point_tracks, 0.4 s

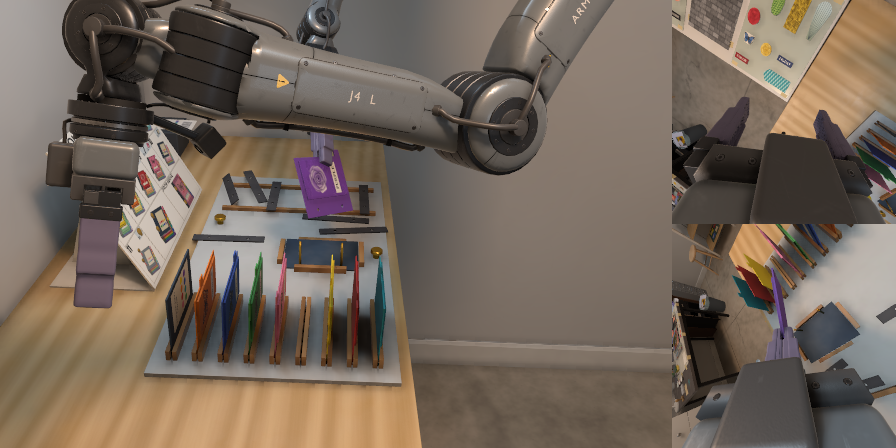R -25 -121 1194, 4 95 -31, -80 22 56, 4. L -212 47 564, -14 98 13, -31 -17 93, 94. Base. Camera 1496, 4 -88 -48
0: (319.5, 101.6, 1.232)
1: (326.8, 156.7, 1.188)
2: (316.9, 160.2, 1.201)
10: (107.8, 140.4, 0.548)
11: (97.8, 261.0, 0.617)
12: (92.7, 293.1, 0.511)
base: (0.000, 0.000, 0.000)

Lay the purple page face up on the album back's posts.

0: (332.3, 119.6, 1.302)
1: (329.0, 160.1, 1.223)
2: (324.3, 166.0, 1.238)
10: (107.9, 140.4, 0.548)
11: (97.8, 261.2, 0.617)
12: (92.7, 293.2, 0.510)
